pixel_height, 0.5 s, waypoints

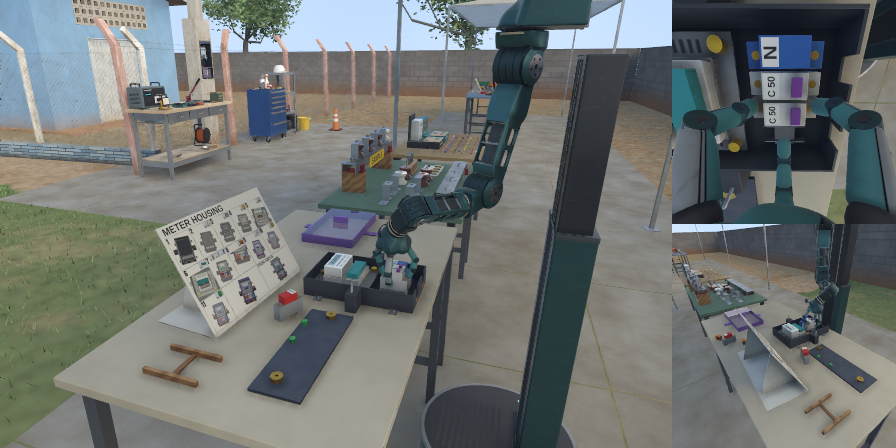R 161 583 1177, 4 99 14, 64 8 -76, 63, tips 0 -43 152, 38 22 153, -29 17 151. Base. Camera 646, 0 34 94, 100 0 0

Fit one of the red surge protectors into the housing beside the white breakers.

R386260099500500500499t500502500i497498500m495503501 B500500500
